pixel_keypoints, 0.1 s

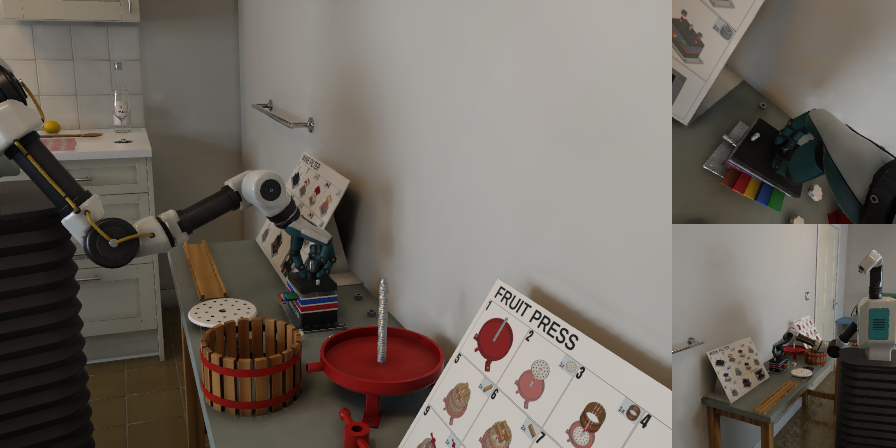R -53 103 1433, -1 96 27, 94 -9 33, 17, tips 15 30 124, 24 62 125, 5 62 125, -10 43 56, -22 42 51. Base. Camera 596, 1 -96 -27

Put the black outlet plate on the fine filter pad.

R475493501470574503479572499t505528488i497485494m500486494r500500500l500500500 B500500500
